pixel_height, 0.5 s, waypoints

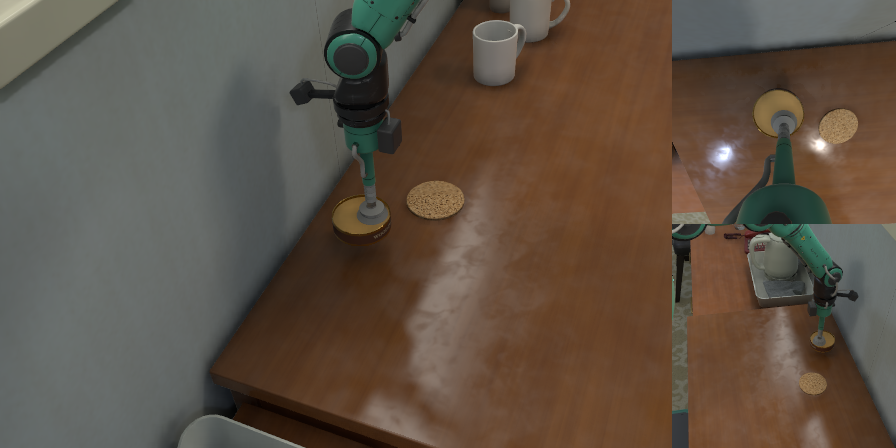R -31 711 797, -1 100 1, 43 0 91, 0. Camera 776, -8 67 74, 99 12 0

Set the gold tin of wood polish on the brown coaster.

R426179064500500499500
